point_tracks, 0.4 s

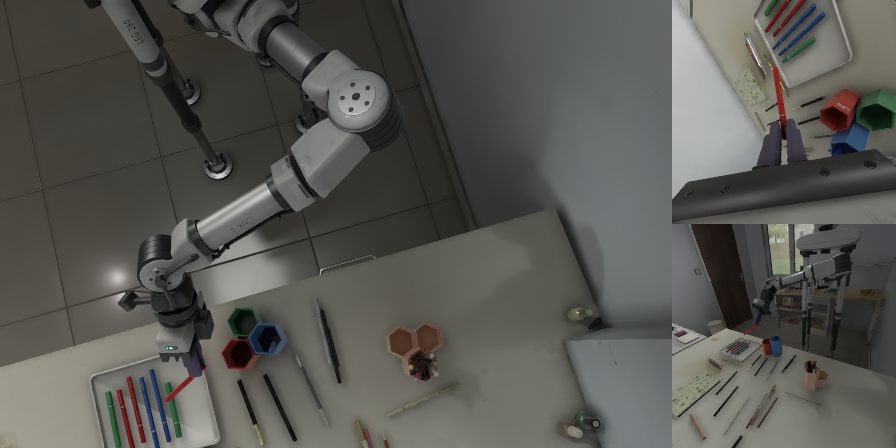R -231 233 1037, 9 79 60, 5 -61 79, 9. Camera 1258, -1 -19 -98
0: (177.7, 313.0, 0.964)
1: (192.9, 371.3, 1.025)
2: (196.8, 357.7, 1.048)

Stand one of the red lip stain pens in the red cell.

0: (206.2, 310.6, 0.939)
1: (213.1, 365.2, 1.010)
2: (223.7, 358.7, 1.019)
